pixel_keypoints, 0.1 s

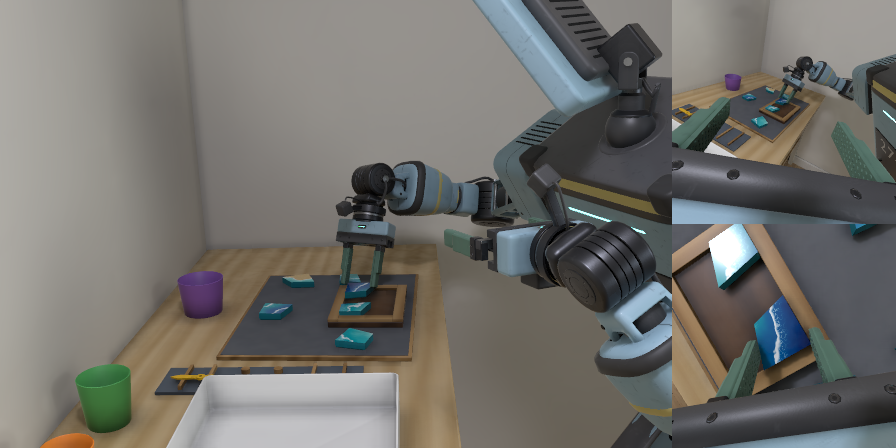R 48 114 1596, -14 98 -13, -90 -7 43, 53. L 198 11 973, -34 -15 93, 94 -12 33, 110. Base. Camera 567, -5 -97 -25

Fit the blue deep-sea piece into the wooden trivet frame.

R530498501537587502507581500 B500500500
